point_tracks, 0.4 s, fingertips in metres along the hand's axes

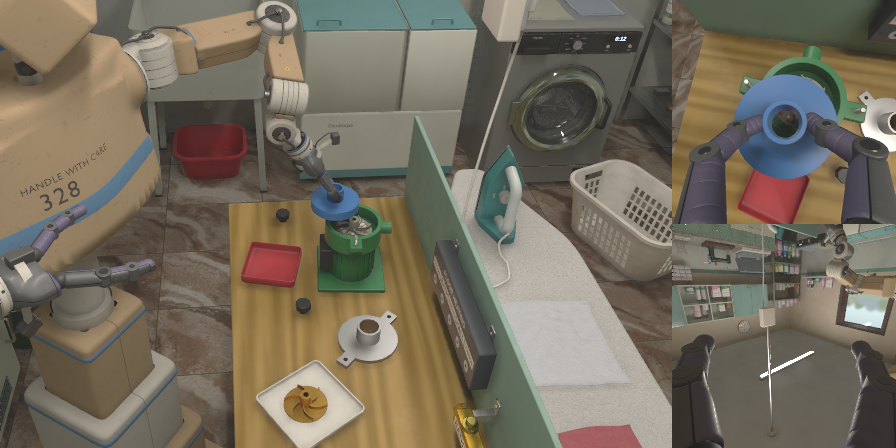R -296 19 917, 66 -39 64, -74 -48 47, 126, tips 0 -74 146, 0 74 147. L -4 -81 1656, 48 56 67, 31 61 -73, 32, tips 0 26 145, 0 -23 146. Base. Camera 1226, 5 -77 -63
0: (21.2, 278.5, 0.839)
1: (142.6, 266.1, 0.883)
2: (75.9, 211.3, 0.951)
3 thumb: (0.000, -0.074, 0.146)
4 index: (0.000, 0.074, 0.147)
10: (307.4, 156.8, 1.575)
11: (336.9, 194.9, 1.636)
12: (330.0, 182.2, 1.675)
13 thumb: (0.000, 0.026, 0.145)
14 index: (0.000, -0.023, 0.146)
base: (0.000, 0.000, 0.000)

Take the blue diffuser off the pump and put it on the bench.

0: (20.6, 278.5, 0.839)
1: (142.0, 266.0, 0.882)
2: (75.5, 211.3, 0.950)
10: (286.5, 145.0, 1.634)
11: (314.4, 179.4, 1.706)
12: (308.9, 171.0, 1.732)
13 thumb: (0.000, 0.006, 0.139)
14 index: (0.000, 0.005, 0.135)
